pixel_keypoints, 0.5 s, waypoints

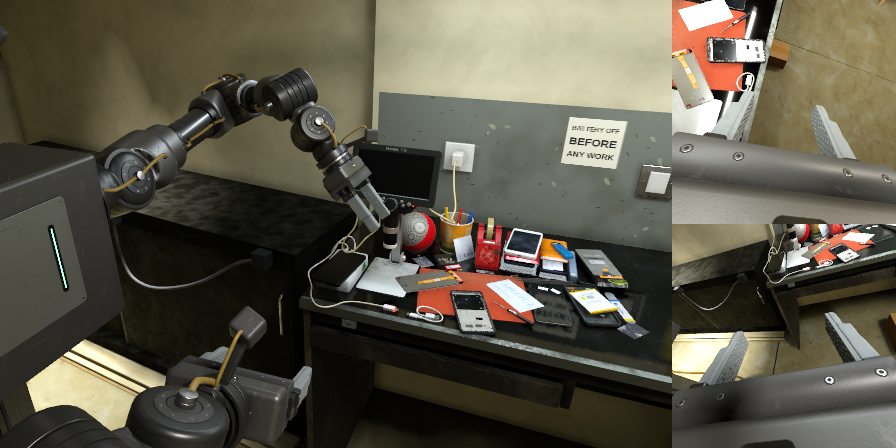R -84 163 578, 18 -2 98, 97 18 -17, 90. L 80 -12 979, 60 80 6, -34 32 -88, 67. Camera 1400, 0 -91 -42

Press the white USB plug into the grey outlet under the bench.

R409799627411700593477760609 L537470539560556568566539540
